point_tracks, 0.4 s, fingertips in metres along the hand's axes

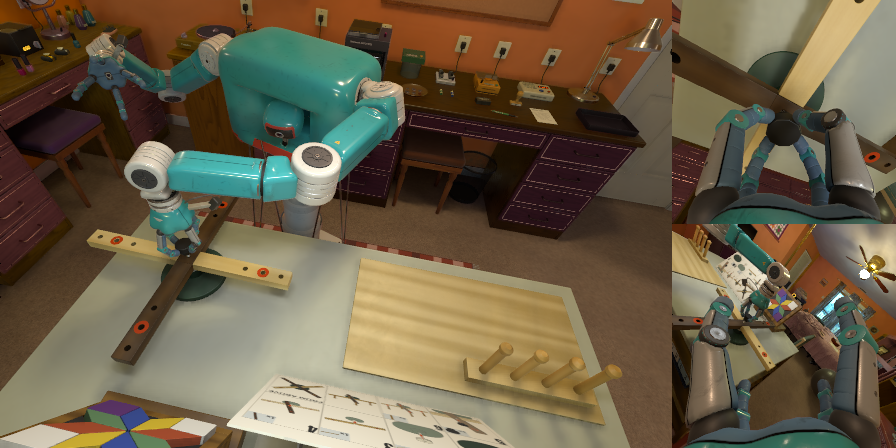R -548 -325 796, 43 72 -55, -90 32 -29, 126, tips 0 -73 123, 72 0 123, 0 72 123, -72 0 123. L -341 46 735, -7 69 72, 89 37 -26, 32, tips 0 22 123, 23 0 123, 0 -23 122, -23 0 123. Base. Camera 1510, 8 -69 -72
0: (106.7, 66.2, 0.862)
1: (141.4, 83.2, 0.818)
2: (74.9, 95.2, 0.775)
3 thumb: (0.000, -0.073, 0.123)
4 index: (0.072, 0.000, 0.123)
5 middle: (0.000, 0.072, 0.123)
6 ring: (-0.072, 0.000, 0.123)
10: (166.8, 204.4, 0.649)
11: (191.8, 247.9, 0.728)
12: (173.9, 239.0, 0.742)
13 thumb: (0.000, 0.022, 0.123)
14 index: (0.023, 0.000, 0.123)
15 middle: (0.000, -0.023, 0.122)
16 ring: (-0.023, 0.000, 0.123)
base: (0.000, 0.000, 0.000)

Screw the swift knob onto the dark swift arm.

0: (106.7, 66.2, 0.862)
1: (141.5, 83.2, 0.818)
2: (75.0, 95.1, 0.775)
10: (168.2, 207.4, 0.656)
11: (190.3, 249.0, 0.738)
12: (177.6, 242.6, 0.747)
13 thumb: (0.000, 0.012, 0.119)
14 index: (0.008, 0.000, 0.116)
15 middle: (0.000, -0.008, 0.116)
16 ring: (-0.007, 0.000, 0.116)
